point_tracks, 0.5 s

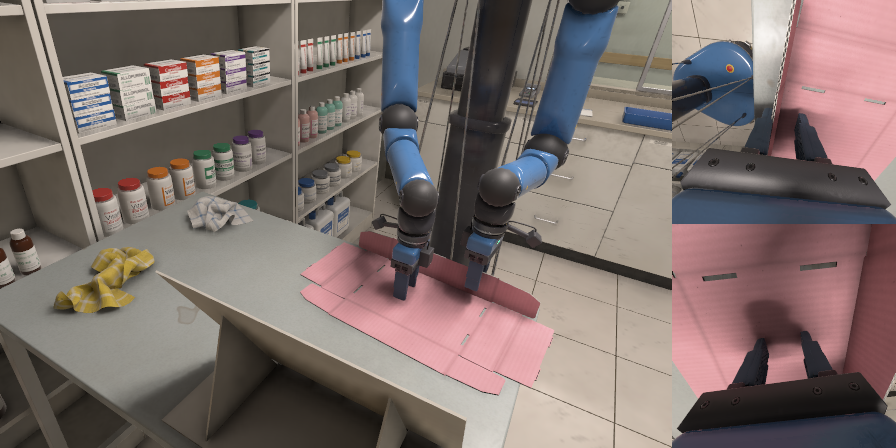R 156 142 979, -4 87 50, 51 -41 76, 47. L 308 121 957, -4 86 50, -58 39 -72, 33. Base. Camera 1439, 4 -87 -50
0: (411.1, 240.9, 0.919)
1: (398.2, 293.9, 0.954)
2: (409.7, 278.6, 1.004)
10: (486.6, 231.5, 0.897)
11: (470.4, 284.0, 0.938)
12: (478.9, 272.5, 0.976)
base: (0.000, 0.000, 0.000)

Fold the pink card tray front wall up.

0: (410.5, 244.4, 0.926)
1: (397.7, 296.9, 0.960)
2: (409.0, 281.5, 1.011)
10: (487.3, 232.5, 0.905)
11: (471.3, 284.5, 0.946)
12: (479.6, 273.0, 0.984)
